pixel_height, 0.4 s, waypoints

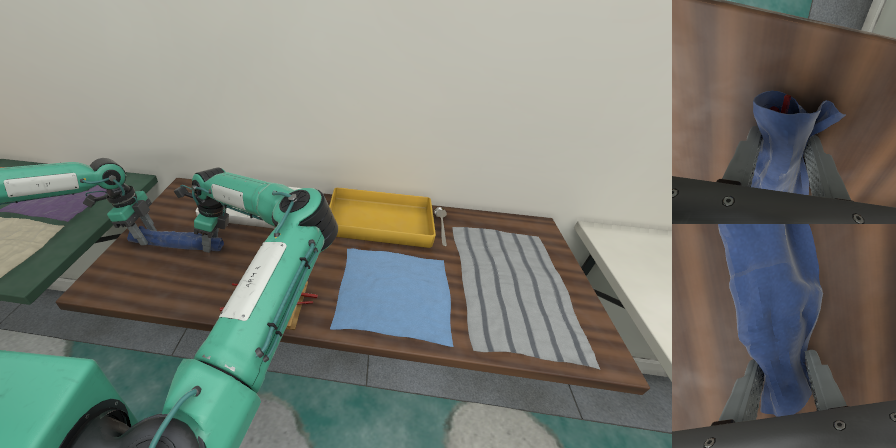R -340 682 761, -20 98 3, 12 0 99, 40. L -530 682 783, 21 98 -3, 13 0 99, 41. Base. Camera 698, 2 62 78, 100 -4 0

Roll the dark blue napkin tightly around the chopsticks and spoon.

R209241017500500500494 L147235016500500500494 B500500500
